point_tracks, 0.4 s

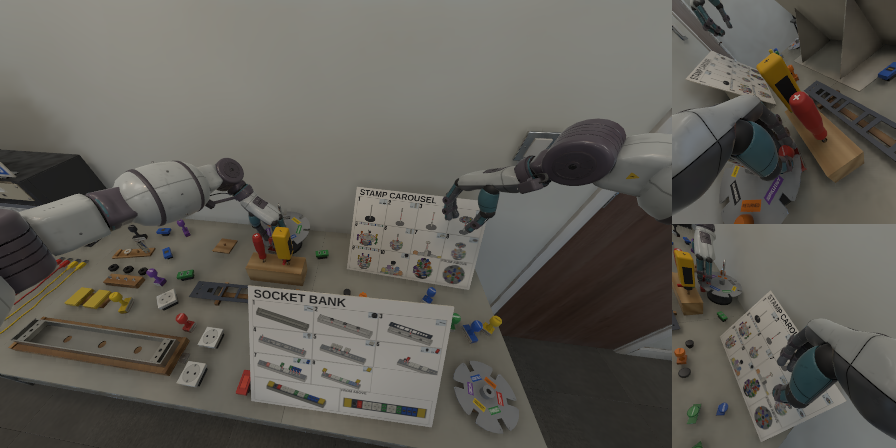R 325 -12 580, -1 75 66, -44 -60 67, 35, tips 21 31 153, 34 86 154, 9 86 155. L -228 49 791, 0 74 67, -97 -17 19, 16, tips 21 -39 153, 34 -75 155, 9 -75 154. Base. Head 0 42. Camera 1459, 0 -74 -67
0: (481.2, 177.2, 0.501)
1: (469.5, 224.6, 0.562)
2: (452.3, 212.3, 0.598)
3: (0.021, 0.031, 0.153)
4: (0.034, 0.086, 0.154)
5: (0.009, 0.086, 0.155)
10: (263.1, 210.5, 0.711)
11: (265.9, 236.0, 0.795)
12: (275.1, 237.9, 0.788)
13: (0.021, -0.039, 0.153)
14: (0.034, -0.075, 0.155)
15: (0.009, -0.075, 0.154)
base: (0.000, 0.000, 0.000)
head: (0.000, 0.734)

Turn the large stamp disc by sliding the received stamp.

0: (466.6, 213.2, 0.517)
1: (457.3, 254.9, 0.580)
2: (440.6, 242.1, 0.614)
4: (0.034, 0.085, 0.154)
5: (0.009, 0.085, 0.155)
10: (263.4, 210.7, 0.713)
11: (265.7, 236.1, 0.797)
12: (275.6, 238.0, 0.790)
13: (0.021, -0.037, 0.153)
14: (0.034, -0.076, 0.155)
15: (0.009, -0.076, 0.154)
